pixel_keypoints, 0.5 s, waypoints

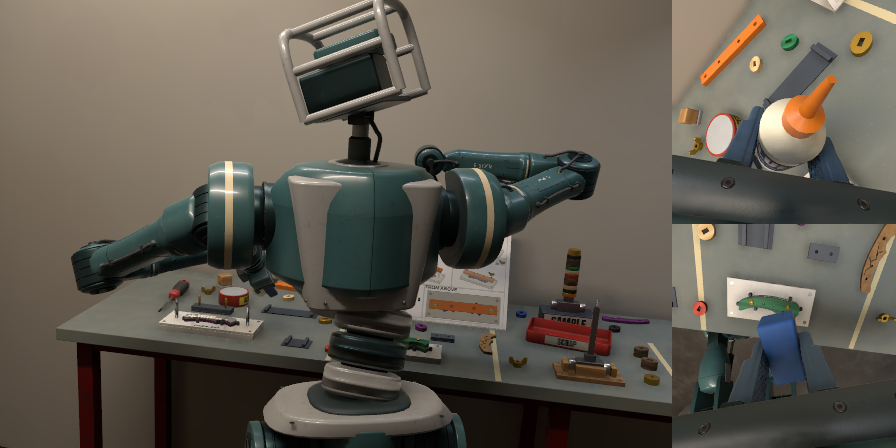R 187 68 1460, -5 97 22, 98 1 19, 30. L -161 145 1611, 22 49 84, 34 77 -54, 40. Base. Camera 1388, 5 -98 -21

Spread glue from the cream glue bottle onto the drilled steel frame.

R588465500575545501592545499 L395544479404591486417564478 B500500500
